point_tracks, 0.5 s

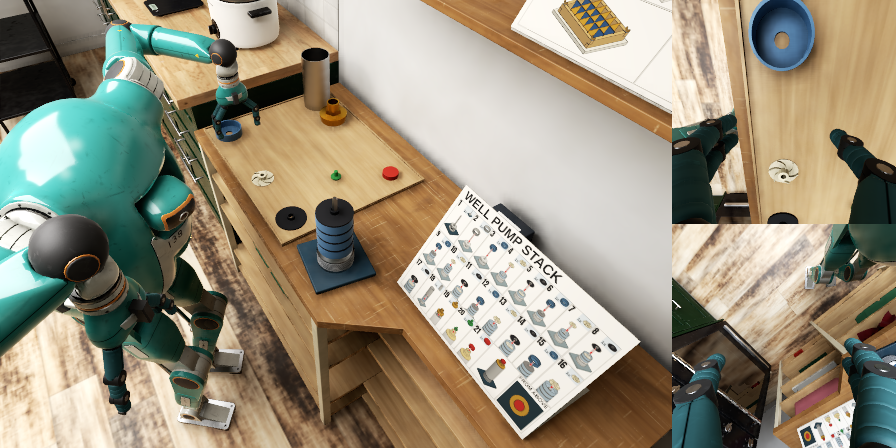R -273 181 635, 1 66 75, 10 -74 66, 126, tips 0 -75 146, 12 74 147, -12 74 147. L -298 -297 1358, 1 67 74, 88 -36 31, 103, tips 0 60 146, 12 -59 147, -12 -59 147. Base. Camera 1730, -1 -66 -75
0: (111.3, 306.1, 0.545)
1: (121.8, 402.0, 0.587)
2: (161.8, 305.8, 0.683)
3: (0.000, -0.075, 0.146)
4: (0.012, 0.074, 0.147)
5: (-0.012, 0.074, 0.147)
10: (230.1, 90.6, 1.269)
11: (256.2, 119.9, 1.377)
12: (218.1, 131.6, 1.339)
13: (0.000, 0.060, 0.146)
14: (0.012, -0.059, 0.147)
15: (-0.012, -0.059, 0.147)
base: (0.000, 0.000, 0.000)

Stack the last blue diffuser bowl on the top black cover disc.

0: (111.3, 305.8, 0.545)
1: (121.9, 401.8, 0.587)
2: (161.9, 305.7, 0.683)
10: (216.7, 83.1, 1.353)
11: (243.0, 111.7, 1.459)
12: (205.8, 121.1, 1.428)
14: (0.012, -0.060, 0.147)
15: (-0.012, -0.060, 0.147)
